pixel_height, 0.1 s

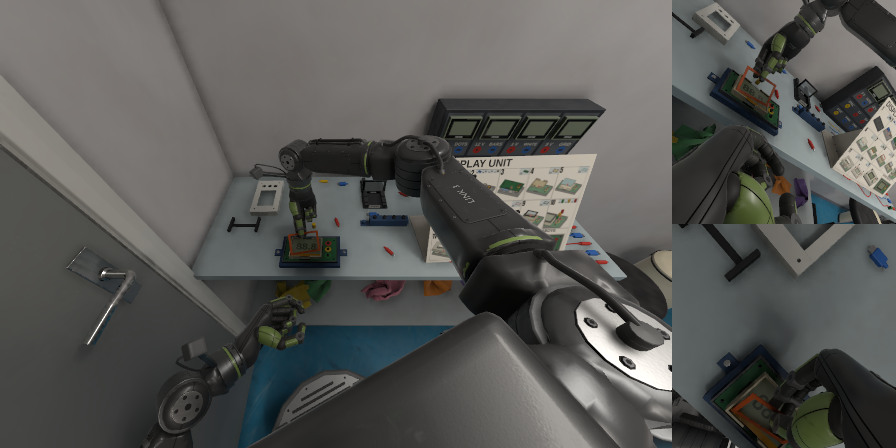R -102 524 415, 12 70 -70, -14 71 69, 0, tips 15 38 124, 23 52 125, 6 52 125, -10 41 59, -21 40 53. L -59 481 155, 97 19 15, 20 -25 -95, 10, tips 17 -29 106, 18 -65 108, 6 -43 74, -10 -40 66, -21 -39 60. Base. Head -25 49. Camera 597, 0 76 65, 100 0 0

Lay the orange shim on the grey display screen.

R302233073500516500500t500505498i500498499m500497499r500500500l500500500 L306317116500500500501t500500500i500500500m500500500r500500500l500500500 B500500500 E501500
